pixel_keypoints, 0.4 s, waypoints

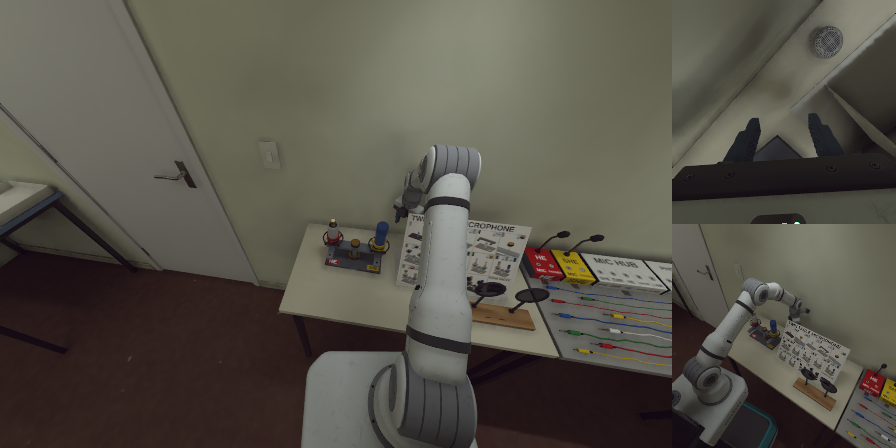R 292 2 988, 2 68 73, 65 55 -52, 57. Base. Camera 849, 0 -69 -72

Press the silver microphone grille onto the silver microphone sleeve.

R595488523584507526594526518 B500500500
